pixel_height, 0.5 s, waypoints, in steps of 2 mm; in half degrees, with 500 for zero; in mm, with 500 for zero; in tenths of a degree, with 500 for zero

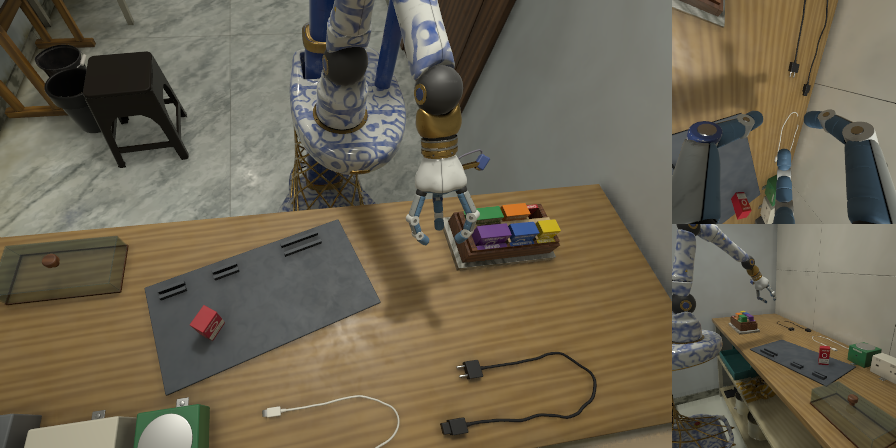R 232 571 318, 19 79 -58, -20 -55 -81, 54, tips 0 -35 147, 30 17 146, -30 18 146. Base. Camera 1610, 5 87 50, 100 -6 0

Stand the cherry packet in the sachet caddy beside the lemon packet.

R430232523494502498499t500500500i500500501m500500500 B500500500
